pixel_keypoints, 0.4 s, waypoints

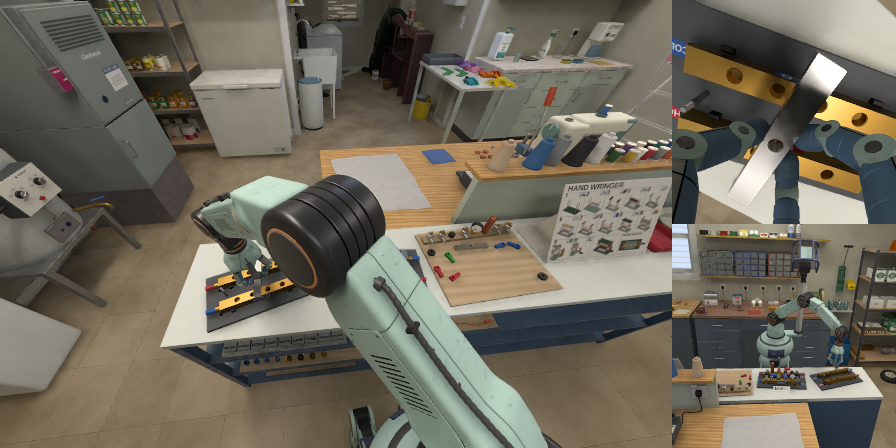R -240 154 671, 7 67 74, -98 19 -8, 18, tips 0 -21 146, 12 10 144, -12 10 144. Base. Head -6 47. Camera 715, 0 -68 -73

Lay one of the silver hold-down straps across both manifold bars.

R361552507386582509378586507t500510495i496493497m504494497 B500500500 E499500
